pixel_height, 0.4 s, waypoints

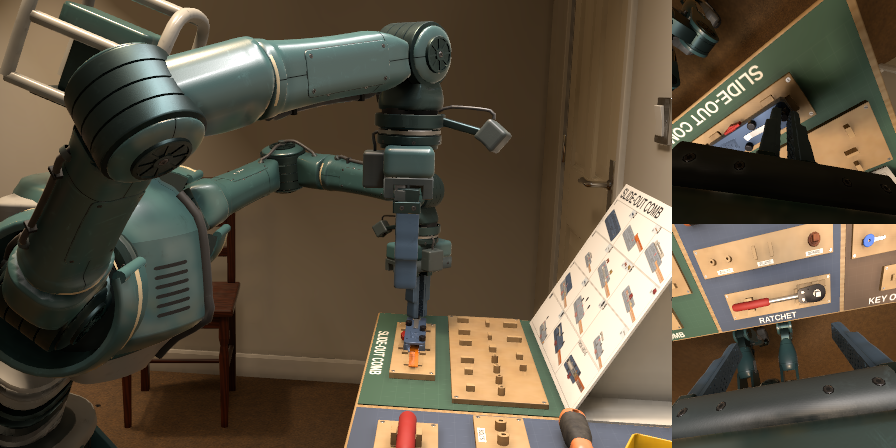R 74 181 802, 0 100 0, -8 0 -100, 110. L 148 389 1345, 0 100 0, 82 0 57, 9. Base. Camera 432, 0 18 98, 100 -2 0

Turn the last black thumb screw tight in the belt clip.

R404261251 L417309044500613499491 B500500500
